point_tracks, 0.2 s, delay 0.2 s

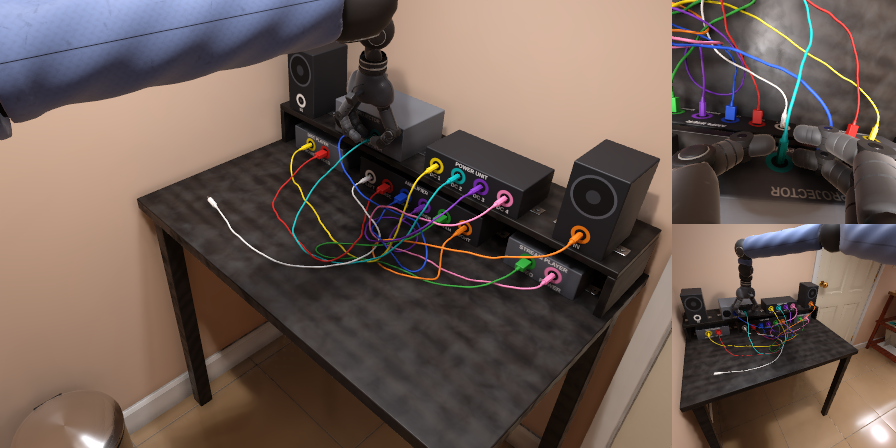R 72 -192 1308, -3 75 66, -76 -44 47, 20, tips 0 -22 158, 15 20 160, -15 20 160. Base. Camera 775, 1 -80 -60
0: (369.7, 93.3, 1.229)
1: (373.0, 143.3, 1.298)
2: (359.5, 137.0, 1.317)
3: (0.000, -0.022, 0.158)
4: (0.015, 0.020, 0.160)
5: (-0.015, 0.020, 0.160)
base: (0.000, 0.000, 0.000)

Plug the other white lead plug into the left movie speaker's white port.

0: (362.3, 82.8, 1.206)
1: (365.9, 134.1, 1.276)
2: (352.1, 128.2, 1.294)
5: (-0.015, 0.019, 0.160)
